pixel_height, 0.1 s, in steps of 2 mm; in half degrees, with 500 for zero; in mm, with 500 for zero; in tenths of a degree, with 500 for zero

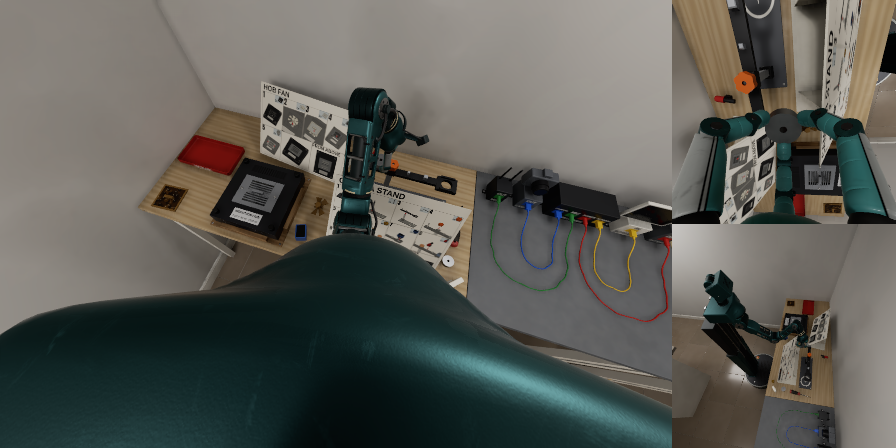R 135 535 451, 6 100 7, -80 9 -59, 37, tips 0 -28 152, 23 13 152, -23 13 152. Base. Camera 1691, 0 91 41, 100 0 0

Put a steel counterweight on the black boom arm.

R374149572495495503485t500511496i487490494m512490495 B500500500
